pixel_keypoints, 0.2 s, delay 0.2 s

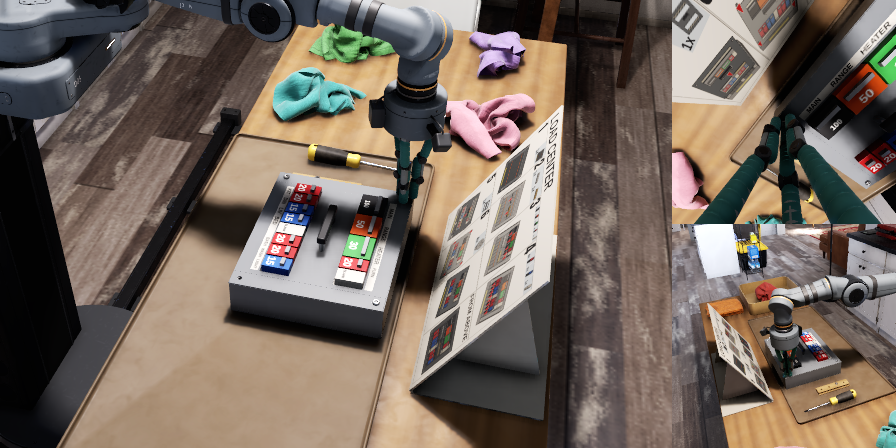R 120 -55 1483, -3 76 65, -38 59 -71, 10. Base. Camera 1837, 3 -76 -65

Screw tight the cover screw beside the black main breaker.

R574365499567440504570463495 B500500500
